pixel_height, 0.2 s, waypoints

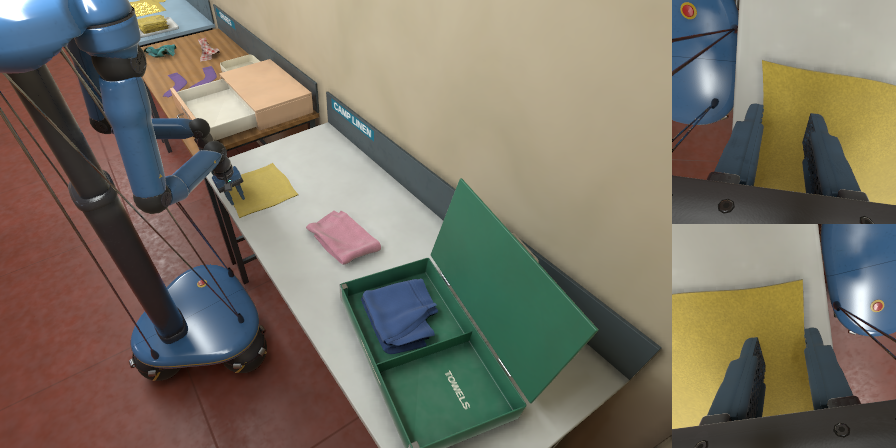R -419 1045 1212, 11 99 6, -86 13 -49, 34. L -506 1044 1362, 11 99 7, 86 -13 50, 34. Base. Camera 1111, -3 70 71, 100 4 0

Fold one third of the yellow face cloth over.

R237202040496500505500 L222178040496500505500 B500500500
